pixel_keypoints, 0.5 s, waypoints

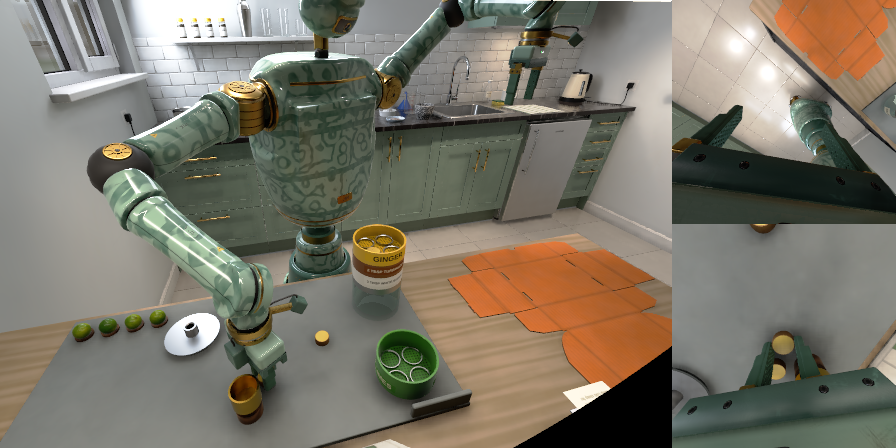R -133 276 552, 2 86 51, 71 34 -61, 29. L 499 -345 824, 2 86 51, -76 34 -55, 110. Base. Camera 1366, -2 -86 -51

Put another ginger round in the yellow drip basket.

R412630457417692460431714464 L695234500 B500500500
